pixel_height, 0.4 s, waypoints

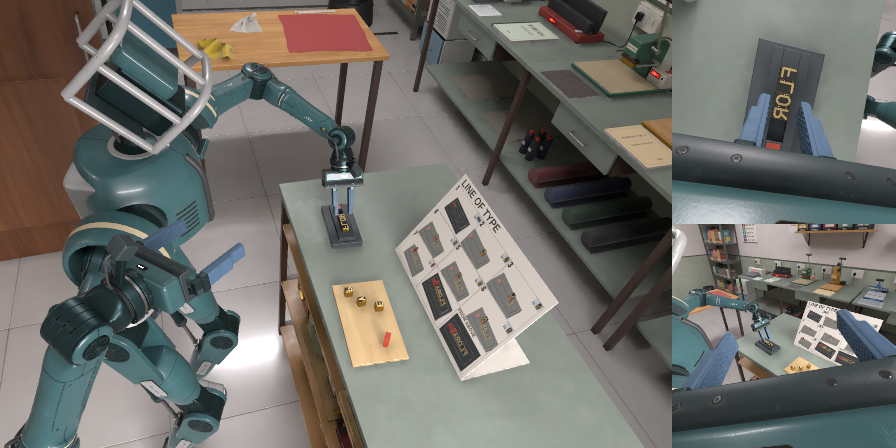R -138 559 509, 57 7 82, 81 -22 -55, 110. L 114 1012 1071, 10 90 -43, -98 1 -22, 31. Base. Camera 1083, 7 71 71, 100 -9 0

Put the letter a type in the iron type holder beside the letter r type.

R205239525 L354246083500491500500
